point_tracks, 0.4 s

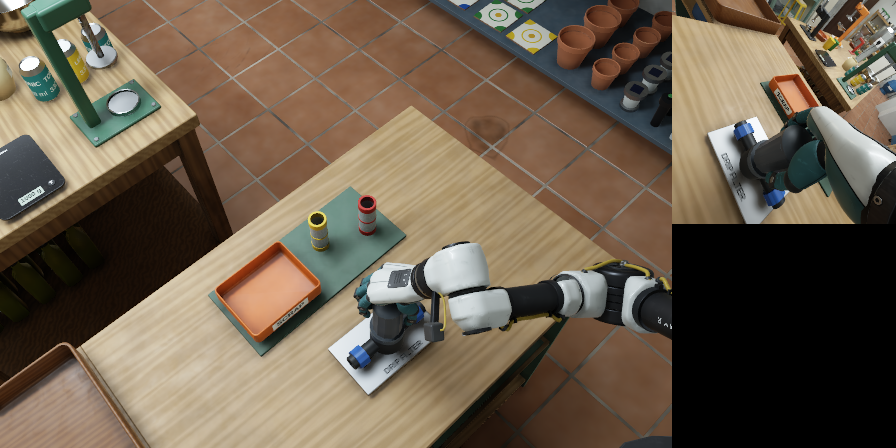R 93 162 1105, 4 54 84, -96 -21 19, 59, tips 15 10 125, 21 84 125, 4 84 125, -12 84 122, -28 87 110. Base. Camera 2012, -5 -53 -84
0: (388.9, 282.7, 1.005)
1: (408.7, 319.1, 1.098)
2: (365.5, 308.4, 1.113)
3: (0.015, 0.010, 0.125)
4: (0.021, 0.084, 0.125)
5: (0.004, 0.084, 0.125)
6: (-0.012, 0.084, 0.122)
7: (-0.028, 0.087, 0.110)
base: (0.000, 0.000, 0.000)

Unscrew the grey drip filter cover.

0: (386.9, 283.8, 1.005)
1: (396.6, 332.7, 1.086)
2: (375.4, 296.2, 1.126)
3: (0.015, 0.009, 0.125)
6: (-0.012, 0.085, 0.122)
7: (-0.027, 0.087, 0.110)
